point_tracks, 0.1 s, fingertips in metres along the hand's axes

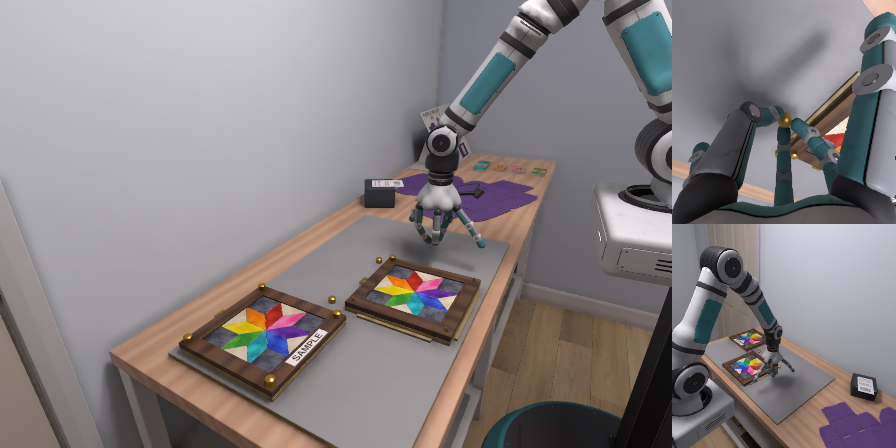R 255 35 999, 3 91 41, -77 28 -57, 15, tips 0 -14 147, 108 -34 133, 10 13 146, -9 13 147, -107 -35 134. Base. Camera 520, -3 -92 -40
0: (438.2, 192.6, 0.950)
1: (438.7, 234.8, 1.009)
2: (430.1, 238.8, 0.989)
3 thumb: (0.000, -0.014, 0.147)
4 index: (0.108, -0.034, 0.133)
5 middle: (0.010, 0.013, 0.146)
6 ring: (-0.009, 0.013, 0.147)
7 little: (-0.107, -0.035, 0.134)
base: (0.000, 0.000, 0.000)

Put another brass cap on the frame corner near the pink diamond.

0: (455.7, 200.6, 0.898)
1: (454.9, 245.1, 0.955)
2: (447.1, 249.0, 0.937)
3 thumb: (0.000, -0.012, 0.146)
4 index: (0.108, -0.034, 0.134)
5 middle: (0.009, 0.012, 0.146)
6 ring: (-0.008, 0.011, 0.146)
